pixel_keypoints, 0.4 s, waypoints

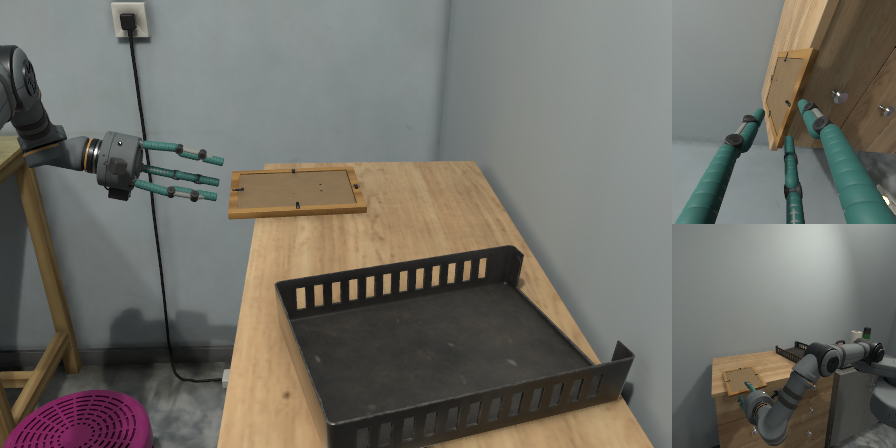R -231 -84 1166, 96 18 21, -4 83 -55, 61. Base. Camera 500, 0 -88 -47

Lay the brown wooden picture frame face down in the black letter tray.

R313454524377427510376475515 B500500500
